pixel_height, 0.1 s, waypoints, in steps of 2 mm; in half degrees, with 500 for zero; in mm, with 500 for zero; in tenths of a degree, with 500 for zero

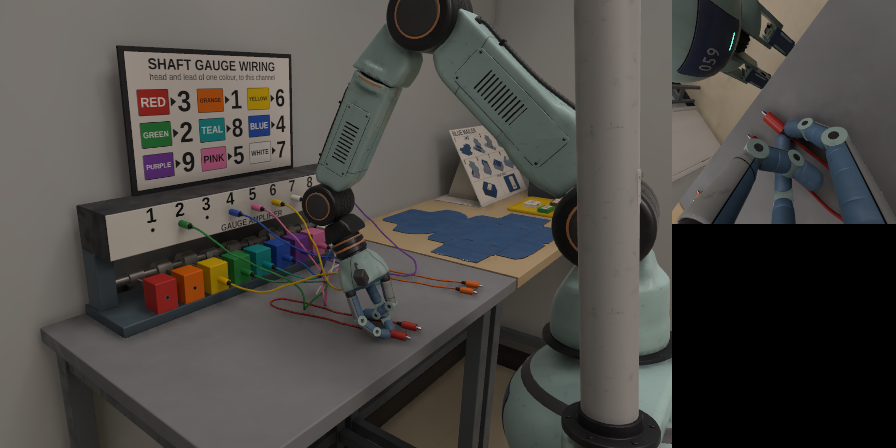R 97 431 836, 44 86 -25, -75 50 43, 16, tips 0 28 100, 10 4 144, -8 4 144. Base. Camera 1295, 0 27 96, 100 -1 0

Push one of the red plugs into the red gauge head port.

R388328432500500500484t500500502i485493490m515493490 B499500500
